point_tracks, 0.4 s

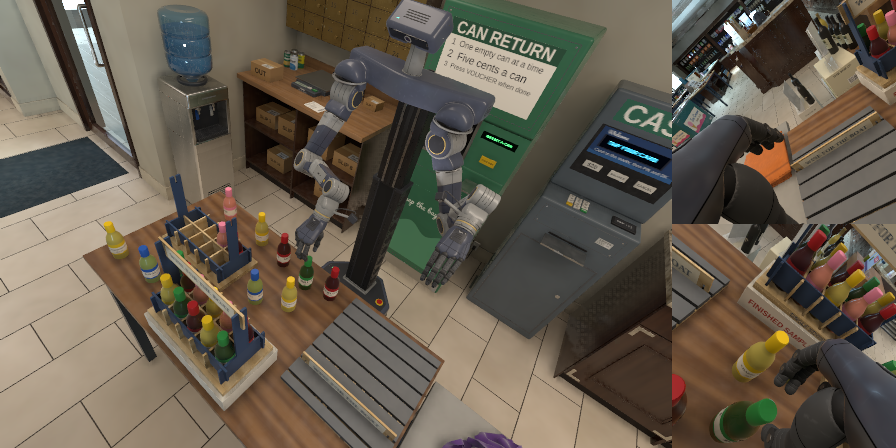R -92 100 1125, -16 72 67, -62 46 -64, 39, tips 15 20 124, 24 74 126, 7 74 126, -10 40 66, -21 39 60. L 270 127 912, -29 81 50, 54 -29 79, 96, tips 15 12 123, 21 -106 124, 4 -106 125, -13 -107 122, -28 -104 102. Base. Camera 1013, 15 -72 -67
0: (312.3, 227.2, 1.044)
1: (314.1, 247.6, 1.144)
2: (302.7, 256.5, 1.106)
3: (0.015, 0.020, 0.124)
4: (0.024, 0.074, 0.126)
5: (0.007, 0.074, 0.126)
6: (-0.010, 0.040, 0.066)
7: (-0.021, 0.039, 0.060)
10: (451.4, 234.3, 0.852)
11: (437.3, 260.6, 0.958)
12: (424.5, 277.1, 0.866)
13: (0.015, 0.012, 0.123)
14: (0.021, -0.106, 0.124)
15: (0.004, -0.106, 0.125)
16: (-0.013, -0.107, 0.122)
17: (-0.028, -0.104, 0.102)
base: (0.000, 0.000, 0.000)

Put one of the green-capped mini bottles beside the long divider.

0: (311.4, 234.5, 1.067)
1: (313.3, 253.8, 1.167)
2: (302.0, 262.7, 1.129)
4: (0.024, 0.074, 0.125)
10: (451.4, 234.2, 0.852)
11: (437.3, 260.5, 0.958)
12: (424.5, 277.0, 0.866)
